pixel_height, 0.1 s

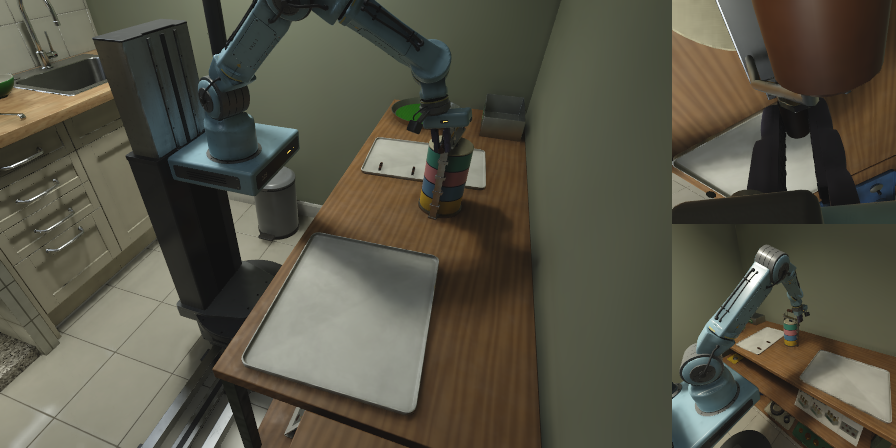R 250 431 862, 23 97 -13, 85 -26 -47, 14. Camera 659, 0 61 79, 100 0 0

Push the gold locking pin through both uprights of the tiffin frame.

R439145230509499517486
